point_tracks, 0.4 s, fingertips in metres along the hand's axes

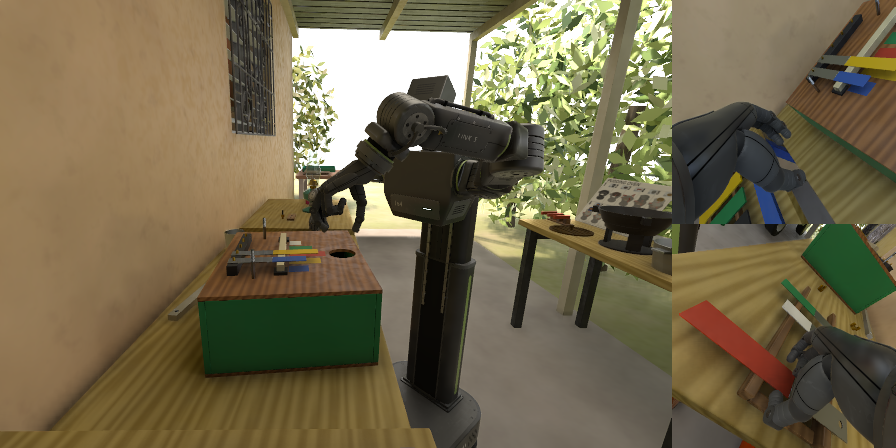R -91 54 1659, -2 97 26, 2 26 -97, 25, tips 13 13 91, 13 66 91, 5 36 62, -9 34 55, -18 33 50. L 7 2 563, -2 97 26, 99 5 -14, 41, tips 13 -12 104, 20 -66 105, 6 -65 105, -8 -34 55, -18 -32 50. Base. Camera 1318, 2 -97 -25
0: (317.3, 210.7, 1.629)
1: (317.4, 232.3, 1.681)
2: (317.1, 234.8, 1.637)
3 thumb: (0.013, 0.013, 0.091)
4 index: (0.013, 0.066, 0.091)
5 middle: (0.005, 0.036, 0.062)
6 ring: (-0.009, 0.034, 0.055)
7 little: (-0.018, 0.033, 0.050)
10: (340.6, 154.0, 0.532)
11: (356.6, 225.4, 0.559)
12: (321.9, 223.5, 0.567)
13 thumb: (0.013, -0.012, 0.104)
14 index: (0.020, -0.066, 0.105)
15 middle: (0.006, -0.065, 0.105)
16 ring: (-0.008, -0.034, 0.055)
17 little: (-0.018, -0.032, 0.050)
base: (0.000, 0.000, 0.000)

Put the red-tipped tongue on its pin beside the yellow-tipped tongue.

0: (317.4, 211.0, 1.629)
1: (317.4, 232.8, 1.678)
2: (317.2, 234.9, 1.641)
3 thumb: (0.014, 0.018, 0.091)
4 index: (0.014, 0.061, 0.091)
5 middle: (0.005, 0.037, 0.061)
10: (340.7, 153.9, 0.532)
11: (356.7, 225.4, 0.559)
12: (322.0, 223.5, 0.567)
13 thumb: (0.013, -0.012, 0.105)
15 middle: (0.005, -0.066, 0.106)
